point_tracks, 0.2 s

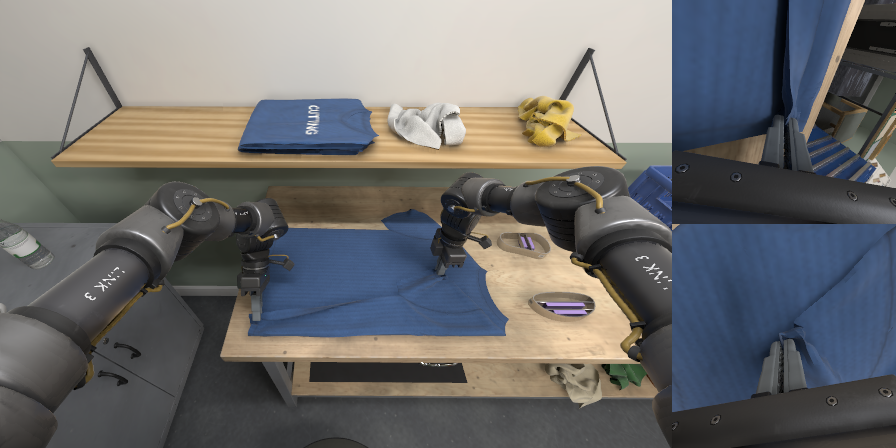R 313 137 820, 0 76 65, 2 65 -76, 3. L -208 241 723, 0 99 12, 3 12 -99, 4. Base. Head 0 46. Camera 864, 0 -70 -72
0: (450.3, 240.0, 0.742)
1: (438.0, 265.7, 0.829)
2: (440.3, 271.6, 0.811)
10: (254.9, 269.9, 0.708)
11: (255.2, 315.9, 0.711)
12: (257.5, 311.8, 0.735)
base: (0.000, 0.000, 0.000)
head: (-0.001, 0.801)

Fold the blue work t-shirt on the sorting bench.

0: (450.2, 240.2, 0.741)
1: (438.1, 266.2, 0.827)
2: (440.1, 271.4, 0.812)
10: (255.0, 269.9, 0.709)
11: (255.5, 315.6, 0.714)
12: (257.4, 312.2, 0.733)
